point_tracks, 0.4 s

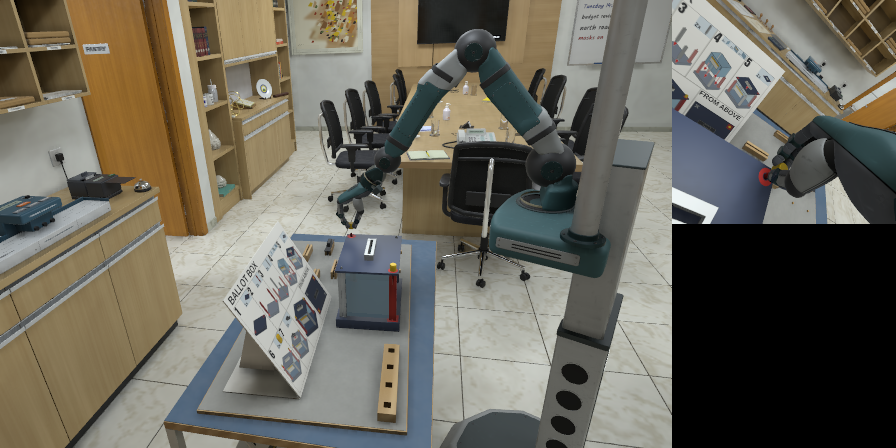R 45 0 1374, 5 91 41, -94 -10 33, 6, tips 16 35 123, 21 54 124, 5 58 126. Base. Camera 807, -4 -91 -41
0: (348.2, 186.5, 1.325)
1: (353.7, 223.5, 1.370)
2: (345.5, 222.7, 1.378)
3: (0.016, 0.035, 0.123)
4: (0.021, 0.054, 0.124)
5: (0.005, 0.058, 0.126)
base: (0.000, 0.000, 0.000)

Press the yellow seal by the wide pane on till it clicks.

0: (347.6, 190.6, 1.325)
1: (352.9, 226.9, 1.374)
2: (346.7, 226.4, 1.380)
3: (0.016, 0.060, 0.112)
4: (0.020, 0.040, 0.117)
5: (0.005, 0.046, 0.120)
